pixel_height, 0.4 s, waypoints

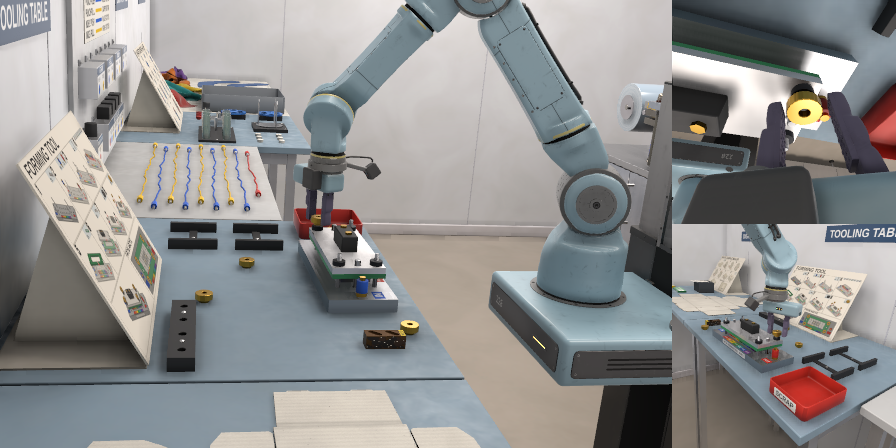R 5 391 1403, 0 100 0, -61 0 79, 35. Base. Camera 480, 2 27 96, 100 -7 0

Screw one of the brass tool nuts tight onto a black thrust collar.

R327215089500395500500 B500500500
